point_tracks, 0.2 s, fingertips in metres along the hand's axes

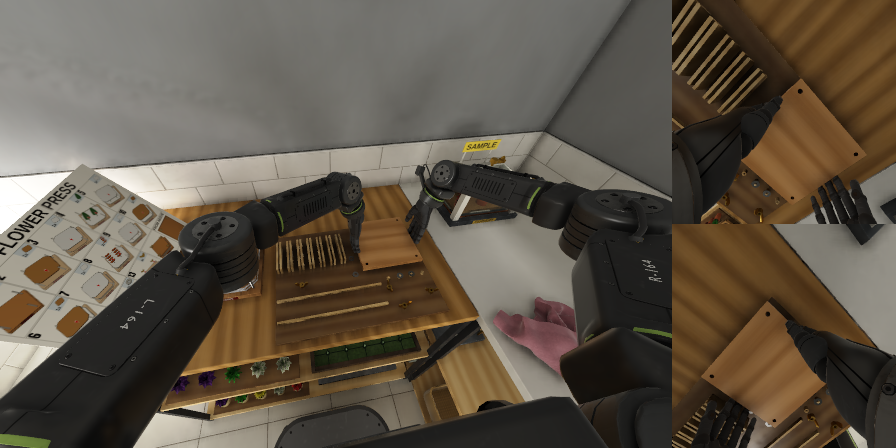R 181 3 678, -85 46 25, 49 53 69, 27, tips 46 87 63, 23 123 78, 4 130 84, -15 124 79, -34 104 71. L 114 12 671, 85 23 48, 49 -67 -55, 26, tips 47 -87 63, 22 -122 79, 4 -130 84, -15 -124 79, -34 -103 72. Base. Head -10 46. Camera 1396, 0 -70 -72
0: (432.9, 204.8, 0.648)
1: (392.4, 219.8, 0.661)
2: (397.2, 228.0, 0.694)
3 thumb: (0.046, 0.087, 0.063)
4 index: (0.023, 0.123, 0.078)
5 middle: (0.004, 0.130, 0.084)
6 ring: (-0.015, 0.124, 0.079)
7 little: (-0.034, 0.104, 0.071)
10: (339.4, 217.3, 0.613)
11: (377.6, 221.8, 0.658)
12: (368.5, 232.0, 0.684)
13 thumb: (0.047, -0.087, 0.063)
14 index: (0.022, -0.122, 0.079)
15 middle: (0.004, -0.130, 0.084)
16 ring: (-0.015, -0.124, 0.079)
17 little: (-0.034, -0.103, 0.072)
base: (0.000, 0.000, 0.000)
head: (-0.171, 0.798)

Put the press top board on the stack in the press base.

0: (432.5, 204.7, 0.647)
1: (392.1, 219.6, 0.660)
2: (396.5, 227.6, 0.691)
3 thumb: (0.047, 0.087, 0.062)
4 index: (0.023, 0.120, 0.082)
5 middle: (0.003, 0.128, 0.086)
6 ring: (-0.015, 0.119, 0.084)
7 little: (-0.034, 0.105, 0.071)
10: (340.2, 217.2, 0.613)
11: (378.3, 221.6, 0.657)
12: (369.9, 231.3, 0.681)
13 thumb: (0.047, -0.087, 0.062)
14 index: (0.023, -0.119, 0.081)
15 middle: (0.004, -0.128, 0.087)
16 ring: (-0.015, -0.122, 0.082)
